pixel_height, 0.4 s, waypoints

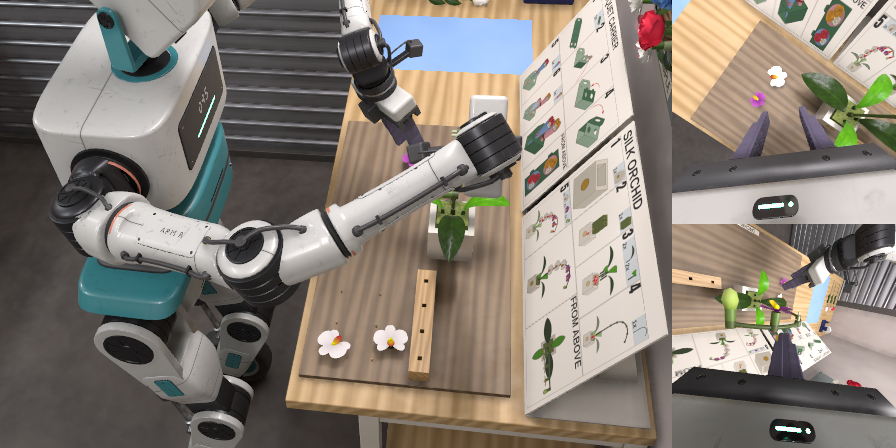R 173 802 837, 13 70 70, 9 -72 69, 0. L 84 1007 1068, 34 93 11, 55 -11 -83, 56. Base. Camera 1149, -4 75 66, 100 6 0

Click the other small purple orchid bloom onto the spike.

R478138357508500502501 L412141084501485517500 B500500500
